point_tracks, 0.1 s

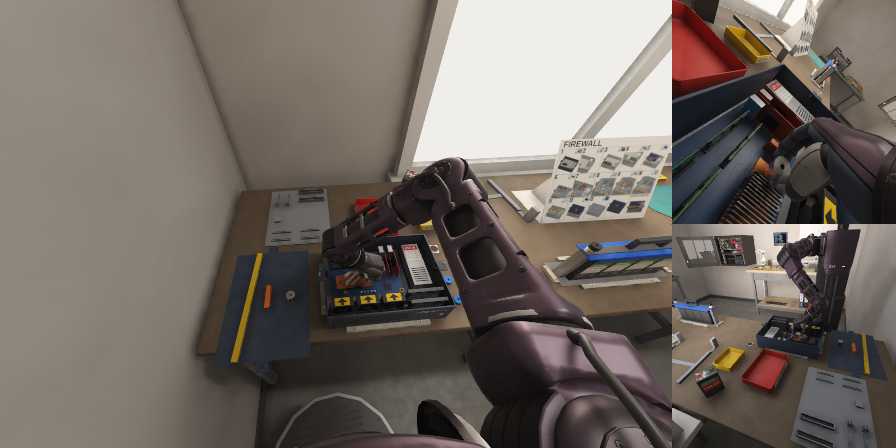R 95 146 680, 1 67 74, 99 -9 8, 18, tips 10 23 103, 20 52 104, 6 55 105, -9 36 47, -18 35 43. Base. Head -12 48. Camera 661, 0 -67 -74
0: (372.0, 249.0, 0.591)
1: (361.0, 273.6, 0.678)
2: (373.8, 272.1, 0.681)
3: (0.010, 0.023, 0.103)
4: (0.020, 0.052, 0.104)
5: (0.006, 0.055, 0.105)
6: (-0.009, 0.036, 0.047)
7: (-0.018, 0.035, 0.043)
base: (0.000, 0.000, 0.000)
head: (-0.211, 0.837)

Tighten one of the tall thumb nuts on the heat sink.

0: (372.7, 249.5, 0.589)
1: (360.2, 274.3, 0.676)
2: (375.0, 272.4, 0.681)
3: (0.010, 0.019, 0.104)
4: (0.020, 0.056, 0.105)
5: (0.006, 0.059, 0.105)
7: (-0.018, 0.034, 0.044)
